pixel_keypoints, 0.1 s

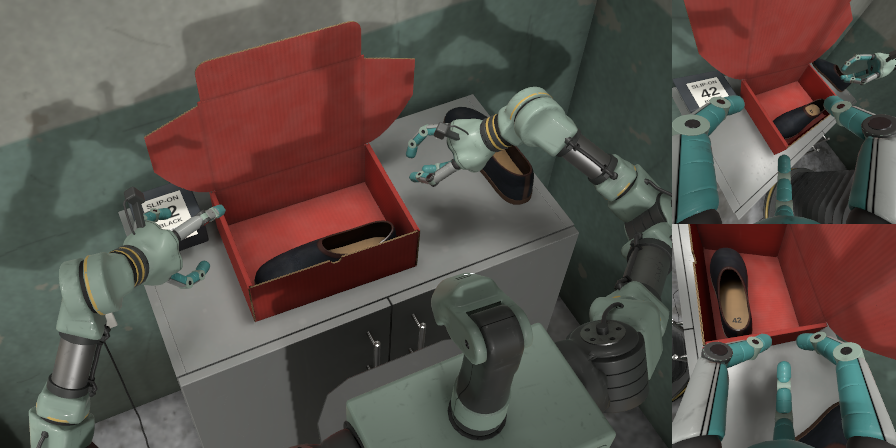R 149 -104 1512, -72 29 63, 26 -73 63, 34, tips 0 -25 147, 22 13 147, -22 13 147. L -220 12 1318, 43 -30 85, 68 -51 -52, 100, tips 0 58 147, 50 -29 147, -50 -29 147. Base. Camera 1302, -2 -62 -79

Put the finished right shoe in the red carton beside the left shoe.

R667372504607404513617377508t500500500i500499500m500500500 L311548500383479499335539501t500499500i500500500m500500500 B500500500
